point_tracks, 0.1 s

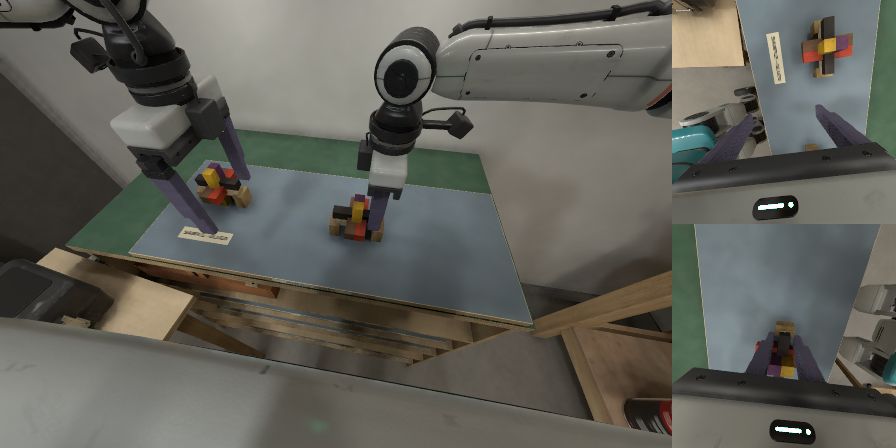R 80 -16 453, 0 60 80, -19 79 -59, 35. L -187 -45 383, 0 60 80, 18 -78 59, 115. Base. Head 9 53. Camera 435, 0 -60 -80
0: (384.7, 167.6, 0.357)
1: (375.4, 204.9, 0.470)
2: (373.2, 225.9, 0.437)
10: (188.6, 131.2, 0.287)
11: (242.3, 170.9, 0.423)
12: (204.6, 228.2, 0.342)
base: (0.000, 0.000, 0.000)
head: (0.155, 0.928)

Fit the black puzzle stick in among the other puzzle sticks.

0: (386.0, 162.4, 0.348)
1: (377.0, 194.8, 0.472)
2: (373.1, 231.4, 0.416)
10: (188.7, 131.1, 0.287)
11: (242.4, 170.9, 0.423)
12: (204.7, 228.2, 0.342)
